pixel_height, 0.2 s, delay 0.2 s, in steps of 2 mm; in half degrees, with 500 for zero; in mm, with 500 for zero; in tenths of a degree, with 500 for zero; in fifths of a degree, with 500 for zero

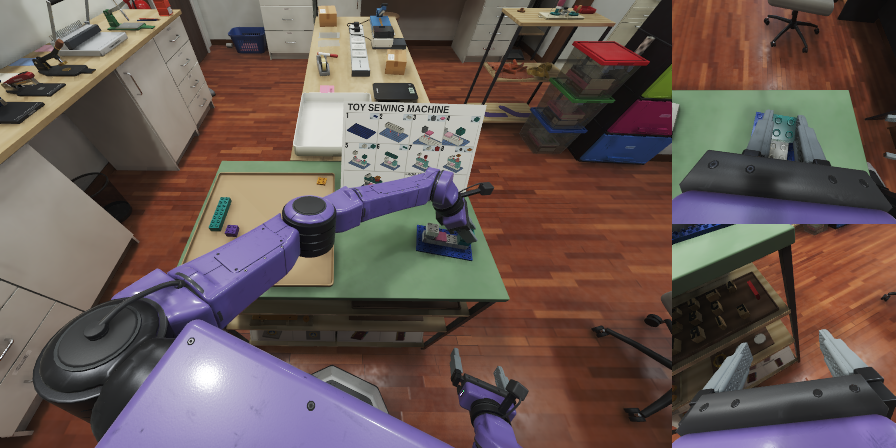R 351 713 88, 32 57 75, 92 0 -39, 94. L 376 583 397, 66 74 -15, -22 0 -98, 31. Base. Head 23 54. Camera 1432, 0 81 59, 100 0 0

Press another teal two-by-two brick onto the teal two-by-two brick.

R475363360 L466236415500500500470 B500500500
